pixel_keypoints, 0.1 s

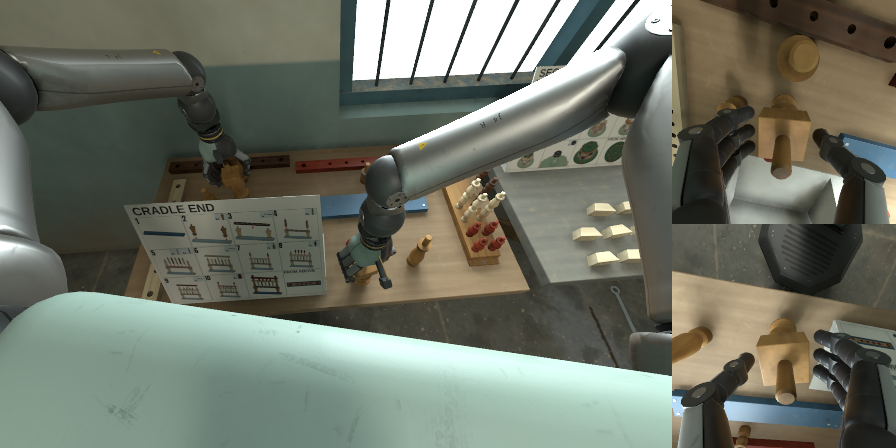R 72 100 639, -2 50 87, -95 27 -18, 68, tips 0 -44 145, 23 42 147, 0 42 147, -23 42 147. L -316 -150 782, -2 50 87, 96 -23 15, 67, tips 0 43 145, 23 -42 147, 0 -42 147, -23 -42 147. Base. Head 8 60. Camera 1446, 0 -50 -87

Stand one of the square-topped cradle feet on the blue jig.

R535528500t500500500i500501500m500501500r500501500 L380380500408421499383429501t500494500i500504500m500504500r500504500
